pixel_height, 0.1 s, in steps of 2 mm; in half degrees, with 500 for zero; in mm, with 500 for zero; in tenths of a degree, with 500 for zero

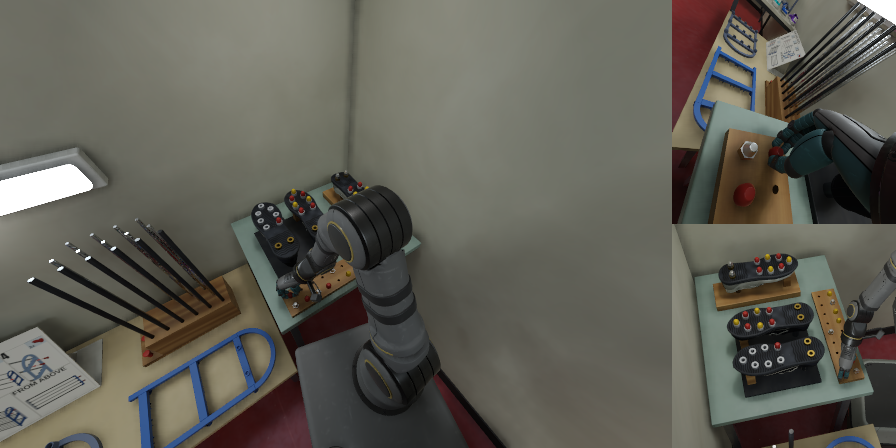R -144 679 306, 0 100 0, -100 0 4, 10, tips 13 28 104, 21 50 105, 6 51 105. Base. Camera 1489, 0 75 66, 100 0 0

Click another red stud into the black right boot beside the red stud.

R289292407500500500490t501511497i499495498m500495498
